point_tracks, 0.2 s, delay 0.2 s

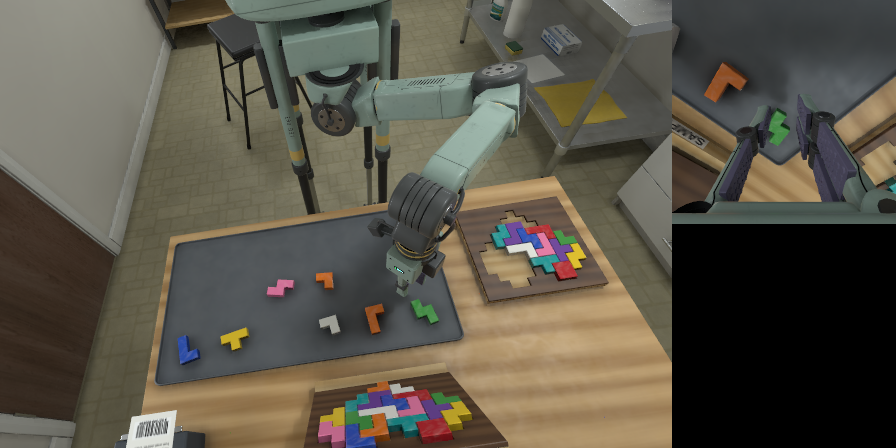R 138 108 668, 10 54 83, 63 -68 37, 28. Base. Camera 704, -10 -55 -83
0: (413.1, 249.8, 0.567)
1: (400.6, 289.7, 0.659)
2: (414.8, 270.8, 0.676)
base: (0.000, 0.000, 0.000)

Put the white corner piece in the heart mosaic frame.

0: (343.5, 292.6, 0.549)
1: (336.1, 323.1, 0.645)
2: (360.1, 312.5, 0.652)
